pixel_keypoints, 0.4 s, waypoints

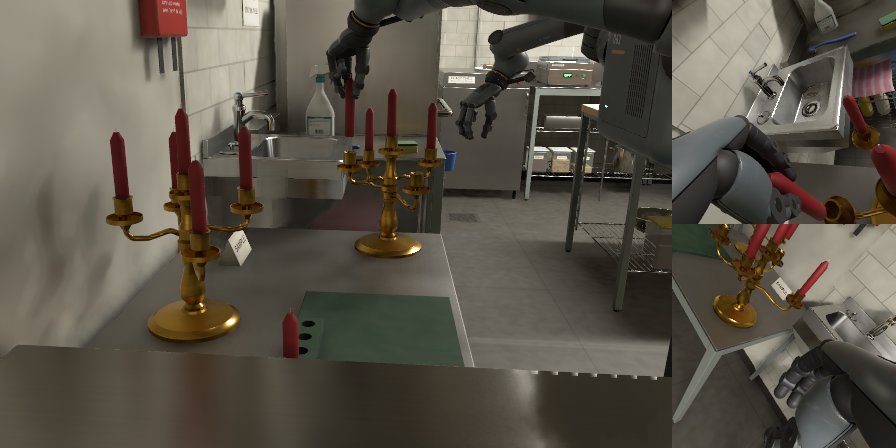R 381 -245 1660, 0 95 31, -94 10 -33, 29, tips 17 24 123, 26 70 124, 6 70 124, -13 40 67. L 32 -281 1299, 0 95 30, 58 24 -78, 12, tips 16 -32 123, 25 -60 125, 6 -60 124, -13 -42 57. Base. Camera 1280, 1 -95 -30

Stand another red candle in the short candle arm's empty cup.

R642296499648363500630364499t500500500i499499500m500499500r500500500 L514214505517302509512302502t502485495i499507498m500506498r500499499 B500500500
